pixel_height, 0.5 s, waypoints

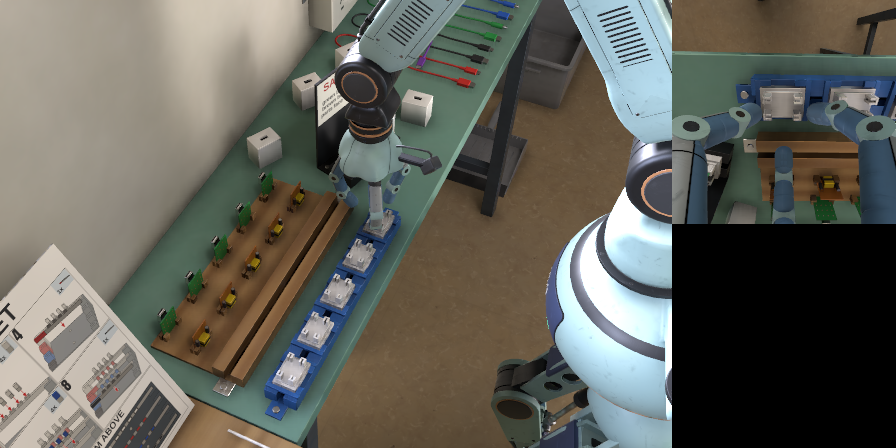R 50 964 855, 4 100 -3, -81 1 -58, 46, tips 0 -31 147, 27 16 146, -27 15 146. Base. Camera 1031, 0 76 65, 100 0 0

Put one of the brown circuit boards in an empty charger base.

R326229073502533500471t500516498i486492498m513492498 B499500500
